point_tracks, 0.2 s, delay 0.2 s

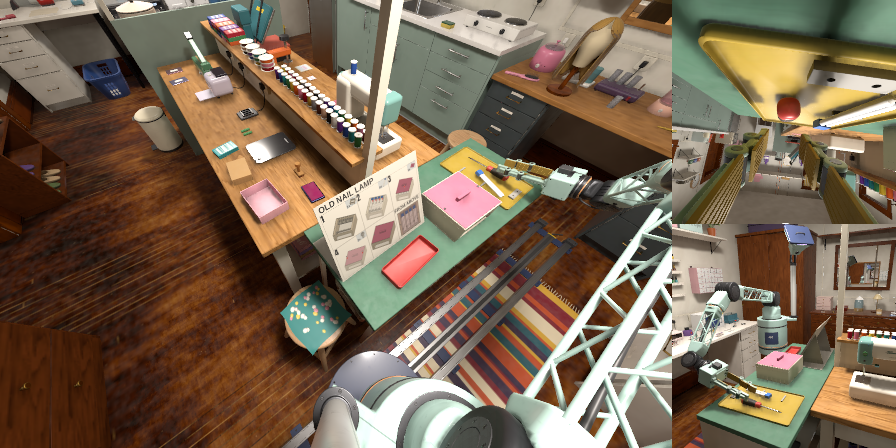R 767 -258 1003, -57 -48 66, -80 50 -33, 52. Base. Camera 1565, 0 -55 -83
0: (537.9, 174.4, 0.923)
1: (510.7, 162.1, 1.014)
2: (501.9, 168.8, 0.991)
base: (0.000, 0.000, 0.000)

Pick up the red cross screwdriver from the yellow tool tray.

0: (531.8, 180.5, 0.952)
1: (506.0, 168.0, 1.044)
2: (497.3, 174.6, 1.020)
